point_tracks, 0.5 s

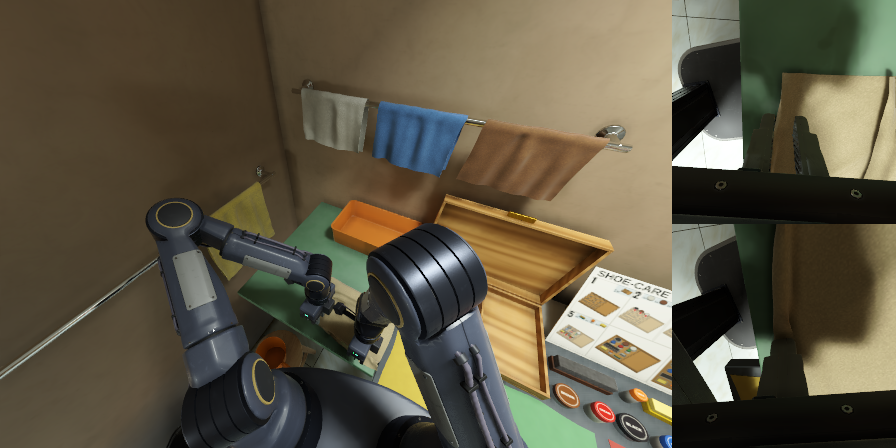R 66 373 646, -9 80 60, 49 -49 72, 0. L -53 283 684, -4 75 66, 50 -56 66, 16. Base. Head 15 45. Camera 736, 0 -71 -71
0: (365.1, 331.2, 0.574)
1: (356.5, 355.5, 0.639)
2: (359.4, 349.2, 0.653)
10: (317.1, 294.4, 0.605)
11: (320.9, 310.6, 0.696)
12: (314.3, 320.5, 0.672)
base: (0.000, 0.000, 0.000)
head: (0.260, 0.787)

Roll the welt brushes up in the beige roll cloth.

0: (368.3, 333.3, 0.558)
1: (358.5, 359.0, 0.622)
2: (364.3, 346.3, 0.648)
10: (314.0, 294.6, 0.619)
11: (319.4, 308.4, 0.715)
12: (311.9, 319.9, 0.688)
head: (0.263, 0.786)
